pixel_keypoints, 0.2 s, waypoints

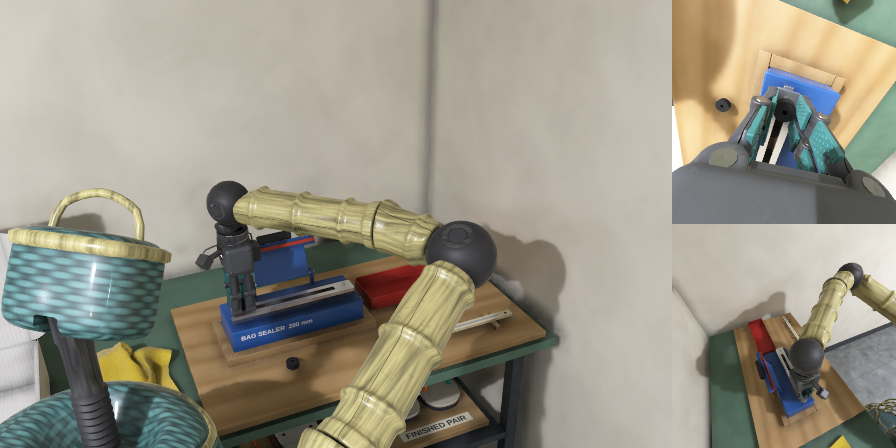R -201 162 1470, 4 88 47, -38 -42 82, 25. Camera 1777, -3 -88 -47

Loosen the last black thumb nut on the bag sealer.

R398539500409618505398609495
